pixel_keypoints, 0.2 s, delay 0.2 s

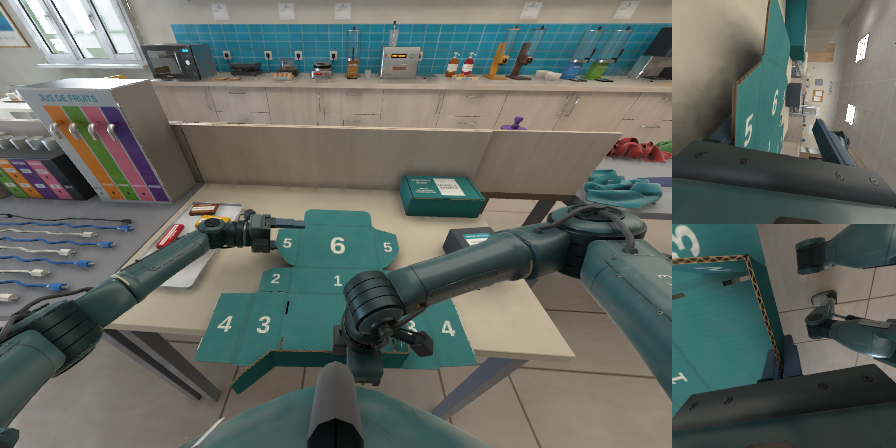R 35 255 425, -5 76 65, 0 65 -76, 3. L -101 30 624, 96 3 26, 23 -61 -76, 84. Base. Head 0 40. Camera 500, 0 -77 -64

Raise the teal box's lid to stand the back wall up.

R521666513516701506517716516 L414505490462497471460523478 E500501
